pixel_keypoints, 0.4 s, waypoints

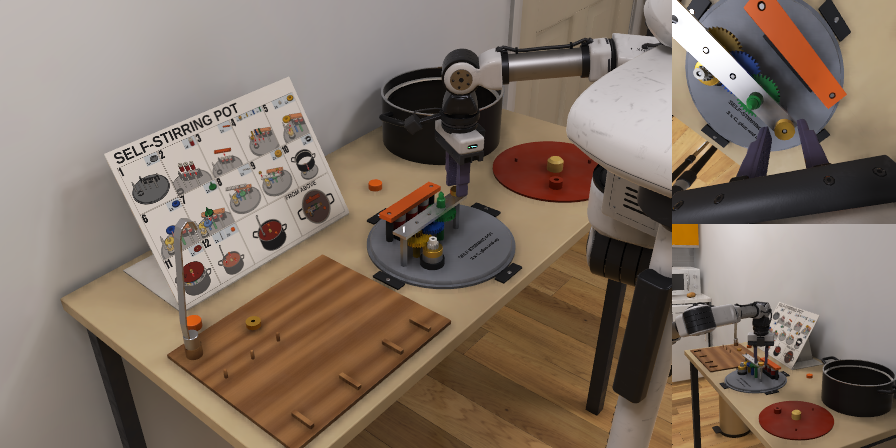R 227 -74 1425, 5 84 55, -29 -51 81, 34. Base. Camera 835, -6 -84 -54

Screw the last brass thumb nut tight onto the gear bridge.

R597341466606442466587422468 B500500500
